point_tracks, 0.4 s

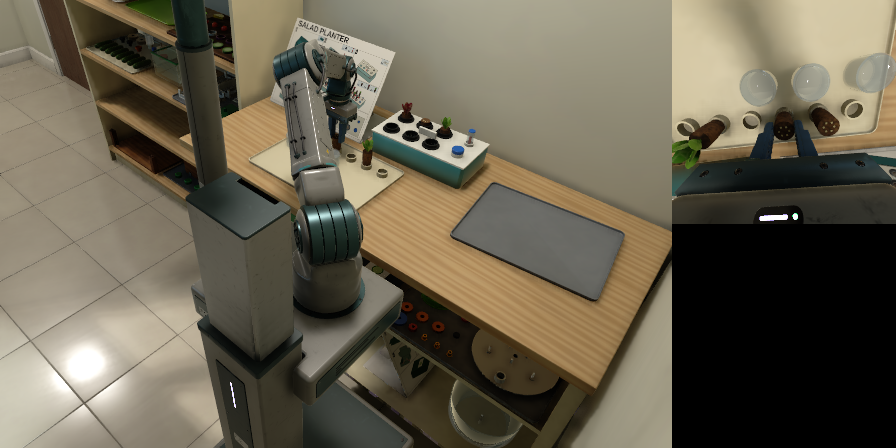R 3 -271 1597, -4 75 66, -74 -46 49, 28. Base. Camera 906, 4 -75 -66
0: (337.6, 100.1, 1.518)
1: (341.8, 138.4, 1.585)
2: (330.2, 132.4, 1.609)
base: (0.000, 0.000, 0.000)

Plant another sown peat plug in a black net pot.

0: (351.8, 85.3, 1.479)
1: (354.7, 124.9, 1.547)
2: (344.1, 119.7, 1.568)
